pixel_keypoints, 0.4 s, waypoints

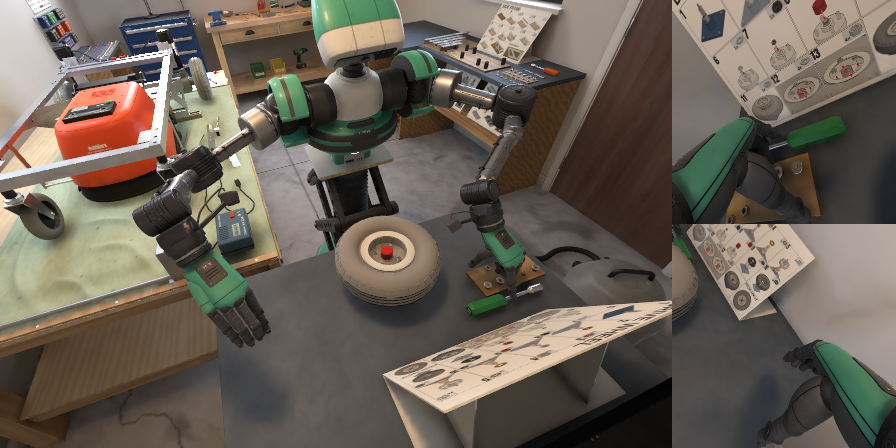R -166 160 571, 7 72 68, 73 43 -53, 95, tips 15 -8 124, 21 102 126, 4 102 125, -12 103 122, -27 100 104. L 381 133 764, 7 73 68, -56 -53 63, 70, tips 15 12 123, 15 -104 124, 7 -44 74, -10 -41 66, -21 -39 59. Base. Camera 690, -7 -72 -69

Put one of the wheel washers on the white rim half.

R388568500390603502429659497t500499500i500501499m500500500l500501499 L672521482644559477669588489t500487501i500514501m500500500r500500500l499500499 B500500500
